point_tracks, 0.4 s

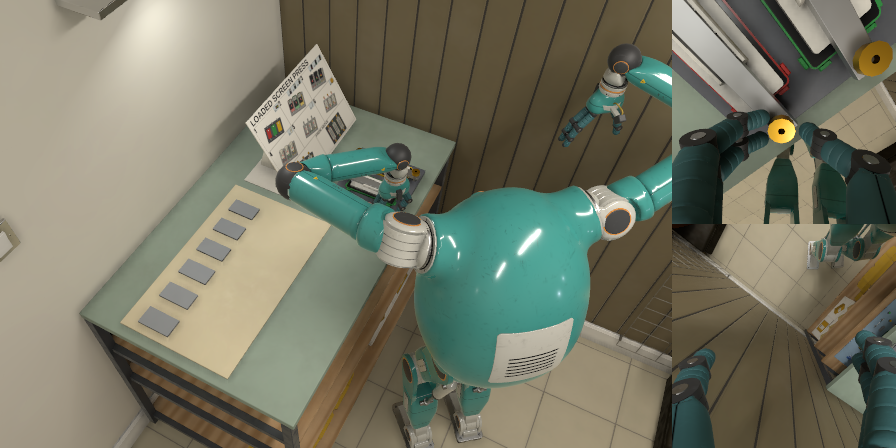R 662 -233 1594, 0 62 79, -97 18 -15, 126, tips 0 -75 146, 12 74 147, -12 74 147. L 163 -35 1809, 0 61 79, 95 -26 20, 27, tips 0 23 146, 12 -21 146, -12 -22 146. Base. Camera 2262, 0 -62 -79
0: (606.1, 97.5, 1.500)
1: (615.3, 128.9, 1.605)
2: (564.1, 138.0, 1.584)
3: (0.000, -0.075, 0.146)
4: (0.012, 0.074, 0.147)
5: (-0.012, 0.074, 0.147)
10: (393.4, 184.2, 1.714)
11: (397.8, 209.0, 1.814)
12: (382.9, 213.1, 1.804)
13: (0.000, 0.023, 0.146)
14: (0.012, -0.021, 0.146)
15: (-0.012, -0.022, 0.146)
base: (0.000, 0.000, 0.000)

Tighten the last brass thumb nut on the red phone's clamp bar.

0: (606.1, 97.5, 1.500)
1: (615.4, 128.9, 1.605)
2: (564.2, 138.0, 1.584)
10: (392.7, 183.8, 1.715)
11: (391.9, 204.8, 1.824)
12: (387.7, 216.8, 1.796)
13: (0.000, 0.022, 0.145)
14: (0.012, -0.022, 0.146)
